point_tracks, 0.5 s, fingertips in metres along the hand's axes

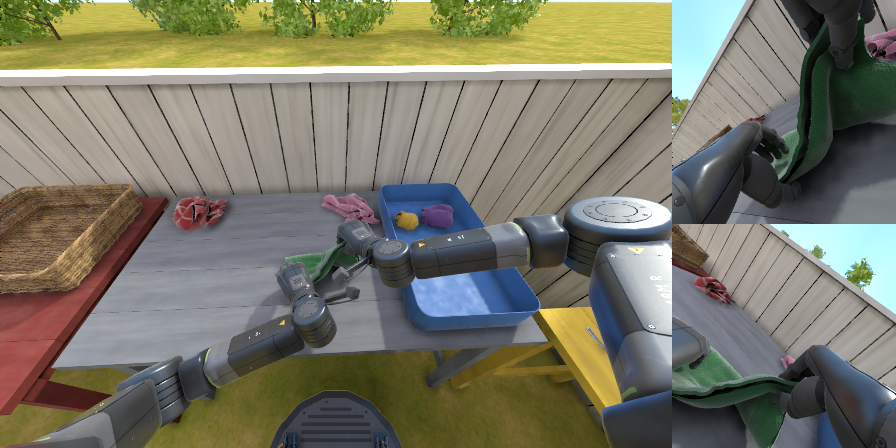R 20 60 629, -18 37 91, -40 -87 27, 3, tips 15 35 125, 21 53 126, 2 54 127, -12 47 122, -27 49 109. L -106 165 646, -19 36 91, 40 88 -27, 42, tips 15 -16 124, 21 -74 125, 4 -74 125, -12 -74 122, -28 -74 109. Base. Head 0 43. Camera 1386, 0 -70 -71
0: (353.1, 229.7, 0.520)
1: (343.9, 248.0, 0.626)
2: (340.5, 240.7, 0.632)
3 thumb: (0.015, 0.035, 0.125)
4 index: (0.021, 0.053, 0.126)
5 middle: (0.002, 0.054, 0.127)
6 ring: (-0.012, 0.047, 0.122)
7 little: (-0.027, 0.049, 0.109)
10: (300.4, 273.7, 0.537)
11: (302.2, 290.6, 0.638)
12: (294.5, 270.1, 0.655)
13 thumb: (0.015, -0.016, 0.124)
14 index: (0.021, -0.074, 0.125)
15 middle: (0.004, -0.074, 0.125)
16 ring: (-0.012, -0.074, 0.122)
17 little: (-0.028, -0.074, 0.109)
base: (0.000, 0.000, 0.000)
head: (0.000, 0.750)

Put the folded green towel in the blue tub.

0: (353.1, 229.7, 0.520)
1: (343.6, 247.5, 0.626)
2: (340.7, 241.1, 0.632)
3 thumb: (0.020, 0.074, 0.105)
4 index: (0.019, 0.029, 0.116)
5 middle: (0.005, 0.040, 0.120)
10: (298.7, 272.6, 0.540)
11: (301.0, 290.6, 0.637)
12: (295.4, 275.9, 0.653)
13 thumb: (0.015, -0.025, 0.124)
14 index: (0.021, -0.064, 0.125)
15 middle: (0.004, -0.064, 0.125)
16 ring: (-0.012, -0.064, 0.122)
17 little: (-0.028, -0.064, 0.109)
